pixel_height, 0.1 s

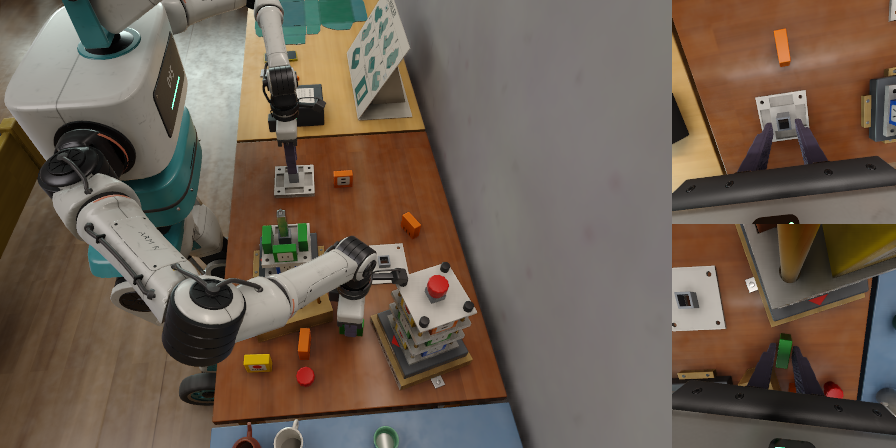R 25 890 412, 0 100 0, -12 0 -99, 30. L -128 851 867, 0 100 0, 6 0 -100, 41. Base. Camera 931, -1 79 61, 100 1 0

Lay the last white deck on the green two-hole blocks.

R351323040500500500485 B500500500
